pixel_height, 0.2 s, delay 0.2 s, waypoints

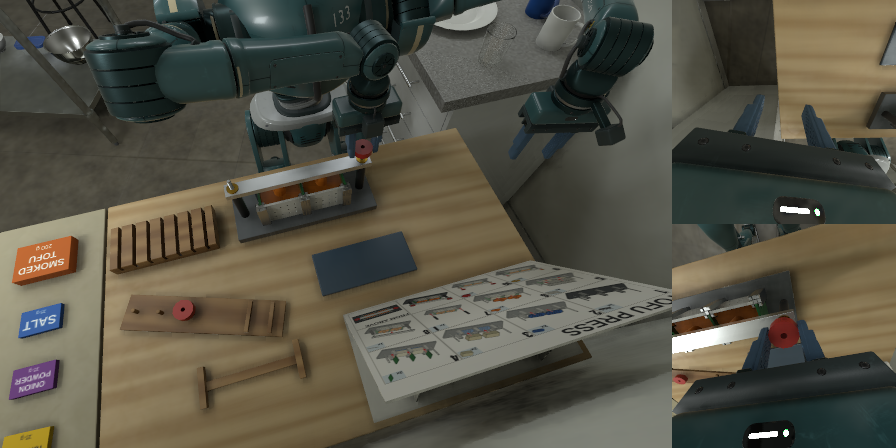R 51 511 428, 0 100 0, 96 0 28, 38. L 365 487 399, 1 100 0, -100 1 -2, 54. Base. Camera 669, 0 89 45, 100 1 0

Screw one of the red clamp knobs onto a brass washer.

R362150149499500500491 L531150182501500500500 B500500500
